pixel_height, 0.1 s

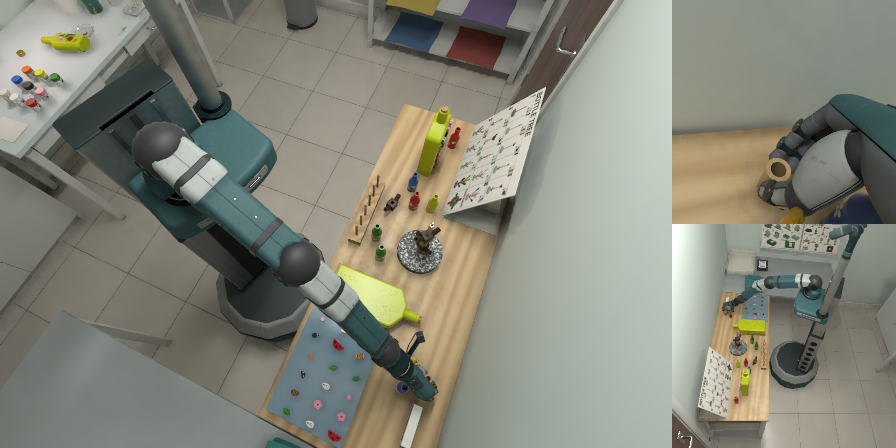R 200 1127 3, 34 93 16, 42 0 -91, 18, tips 15 30 124, 21 63 126, 4 62 125. Base. Camera 1163, -5 91 40, 100 6 0

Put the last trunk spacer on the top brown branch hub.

R428378051500500500484t501512496i500492497m500496498 B500500500
